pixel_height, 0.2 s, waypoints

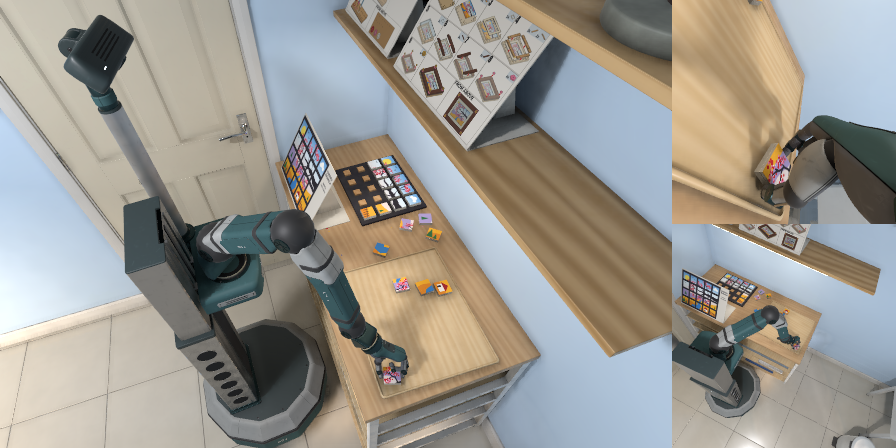R 98 1201 431, 0 92 -40, 100 0 0, 30, tips 15 15 124, 15 76 125, 6 44 71. Base. Camera 1227, -4 76 65, 100 6 0

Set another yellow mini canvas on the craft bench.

R392369056501500500485t501505500i500495500m500500497 B500500500
